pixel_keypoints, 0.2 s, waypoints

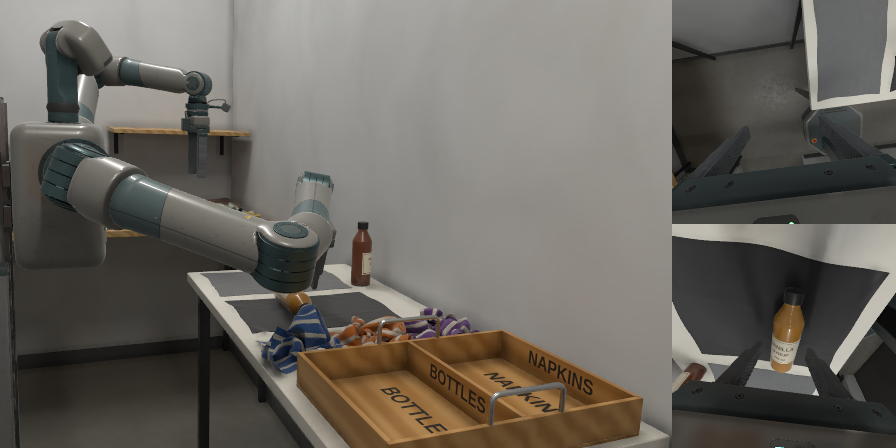R -95 140 1507, -19 83 53, -93 2 -37, 80. L -417 -156 1930, -4 99 16, 40 16 -90, 128. Base. Camera 445, 4 -99 -16

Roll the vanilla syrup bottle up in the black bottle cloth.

R467510490478572489440575491 L361361500366424500356418500 B500500500
